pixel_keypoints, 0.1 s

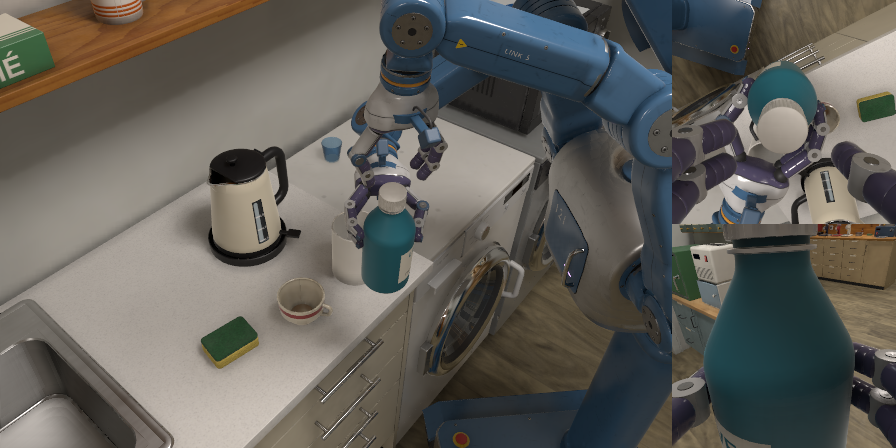R 80 16 923, 3 82 -58, -100 3 -2, 71, tips 0 -45 145, 12 43 146, -12 42 147. L 81 -72 816, -1 66 75, -94 24 -22, 58, tips 0 38 145, 12 -37 146, -12 -37 146. Camera 1015, -1 -74 -67

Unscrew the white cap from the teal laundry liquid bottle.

R544425500575512499526514500t500533493i500473495m500471494 L566314500530430499585410500t500500500i500500500m500500500
